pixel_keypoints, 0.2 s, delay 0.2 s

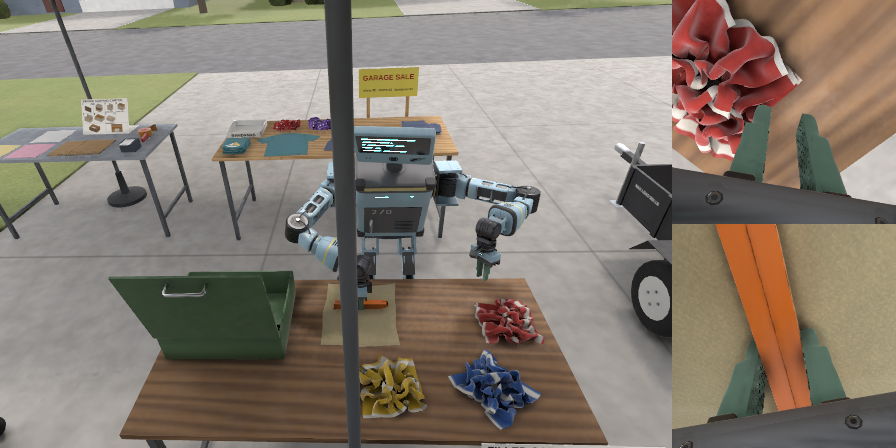R 106 339 1724, 5 83 56, 3 -56 83, 27. L 577 203 1610, 5 90 44, -45 -37 81, 22. Base. Camera 1265, -5 -83 -56

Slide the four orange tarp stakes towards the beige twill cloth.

R524586500524625497524610503 L648536500639570503649580497 B500500500
